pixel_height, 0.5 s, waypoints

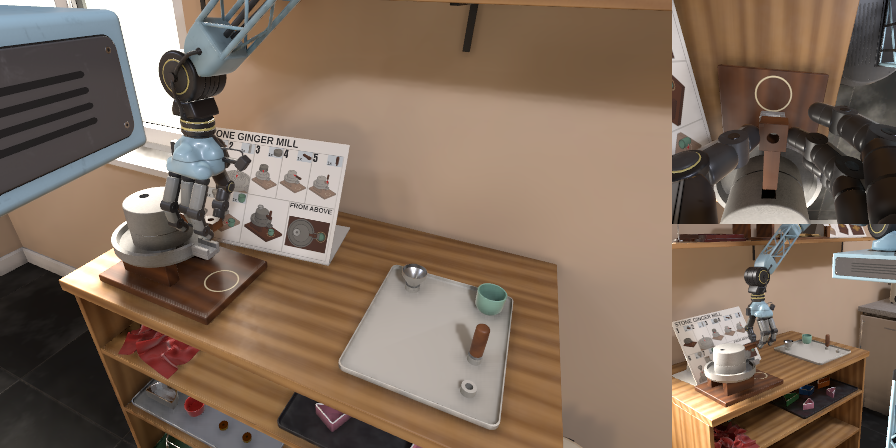R -252 408 691, -5 100 -4, -39 -6 -92, 26, tips 0 -37 176, 30 33 178, 0 12 179, -30 34 178. Camera 596, 1 51 86, 100 -2 0

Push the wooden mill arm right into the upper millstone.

R201215190500500500485t500505500i500500500m500492497r500499500
